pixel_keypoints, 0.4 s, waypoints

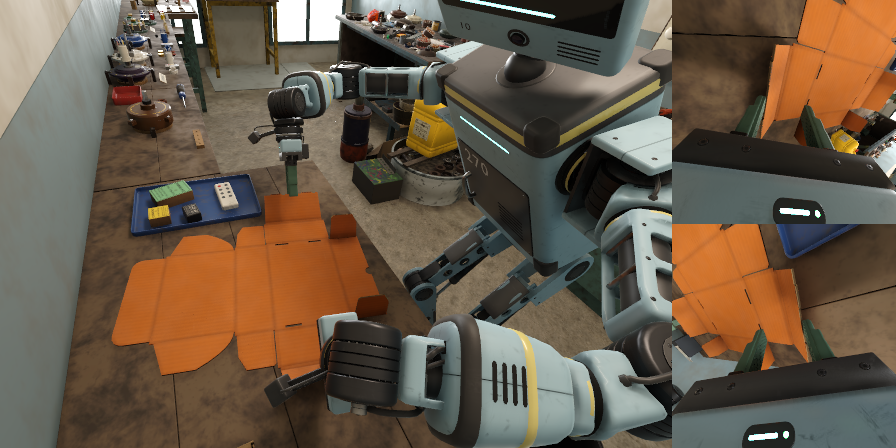R -109 -83 875, 4 98 18, -21 -17 96, 52. L -10 207 535, -18 35 92, -15 -93 32, 51. Base. Camera 574, 7 -77 -64

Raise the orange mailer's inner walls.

R453383499458457500455455492 L506700529488663522494730528 B500500500
